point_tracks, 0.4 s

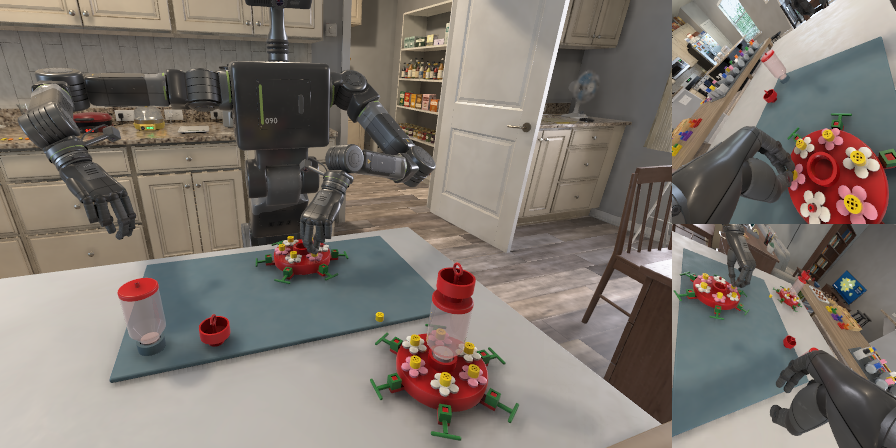R -440 11 712, -1 92 40, 89 20 -42, 24, tips 15 27 125, 23 66 125, 6 67 125, -10 40 66, -22 39 60. L -51 54 850, -2 92 38, 51 -32 80, 0, tips 15 -42 122, 24 -53 124, 6 -57 124, -10 -41 58, -22 -41 53. Base. Camera 462, 2 -92 -39
0: (101.2, 169.9, 0.664)
1: (109.3, 226.0, 0.721)
2: (123.2, 230.5, 0.703)
3: (0.015, 0.027, 0.125)
4: (0.023, 0.066, 0.125)
5: (0.006, 0.067, 0.125)
6: (-0.010, 0.040, 0.066)
7: (-0.022, 0.039, 0.060)
10: (313.8, 197.9, 0.804)
11: (316.0, 244.0, 0.858)
12: (311.3, 247.1, 0.842)
13: (0.015, -0.042, 0.122)
14: (0.024, -0.053, 0.124)
15: (0.006, -0.057, 0.124)
16: (-0.010, -0.041, 0.058)
17: (-0.022, -0.041, 0.053)
base: (0.000, 0.000, 0.000)

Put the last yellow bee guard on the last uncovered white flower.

0: (101.2, 169.7, 0.664)
1: (109.3, 225.8, 0.721)
2: (123.3, 230.4, 0.703)
4: (0.024, 0.067, 0.126)
5: (0.006, 0.066, 0.125)
7: (-0.021, 0.039, 0.059)
10: (317.4, 187.6, 0.783)
11: (322.3, 233.9, 0.846)
12: (311.3, 240.6, 0.809)
13: (0.015, -0.026, 0.125)
14: (0.024, -0.067, 0.126)
15: (0.006, -0.068, 0.126)
16: (-0.010, -0.040, 0.065)
17: (-0.021, -0.039, 0.059)
